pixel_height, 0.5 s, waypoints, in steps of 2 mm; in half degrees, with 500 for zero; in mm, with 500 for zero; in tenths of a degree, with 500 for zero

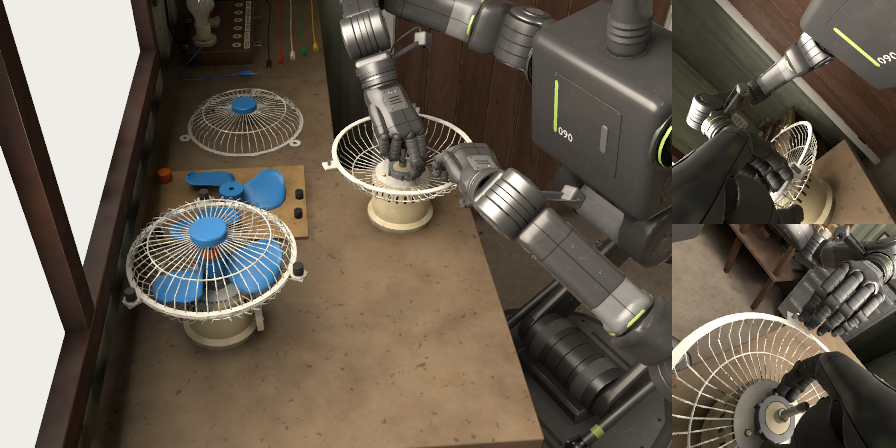R 105 766 1077, 0 100 0, 47 0 -88, 47, tips 15 15 124, 23 78 125, 8 78 126, -9 41 58, -22 40 53. L 190 733 960, -17 86 48, 8 50 -86, 25, tips 15 -27 125, 21 -67 125, 4 -67 125, -12 -68 121, -27 -69 109. Base. Camera 1698, -1 64 77, 100 1 0

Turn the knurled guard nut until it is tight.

R402162465500497501515t500492500i501508500m499507500r499500506l501499506 L462188482500500500501t500500500i500500500m500500500r499500500l500500500
